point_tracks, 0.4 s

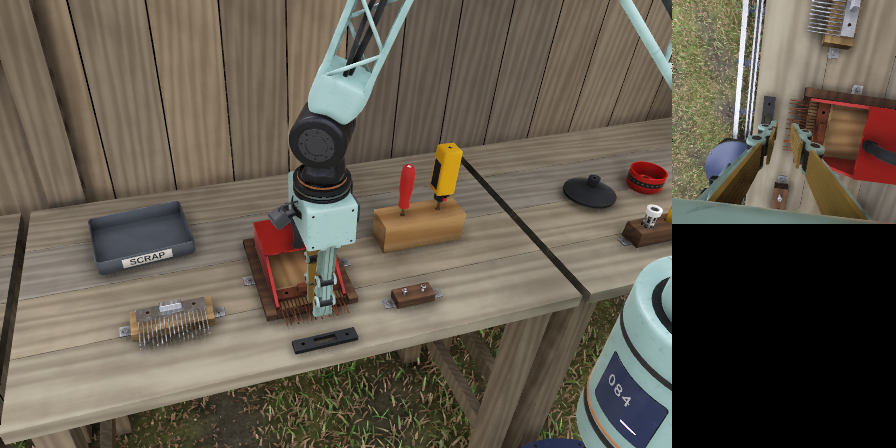R -30 132 1047, -3 79 61, -31 -59 74, 26. Base. Camera 825, 3 -79 -61
0: (319.6, 245.3, 0.973)
1: (322.2, 305.0, 1.029)
2: (314.7, 287.4, 1.064)
base: (0.000, 0.000, 0.000)

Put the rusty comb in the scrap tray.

0: (306.8, 223.7, 1.038)
1: (310.2, 280.9, 1.095)
2: (303.6, 265.1, 1.129)
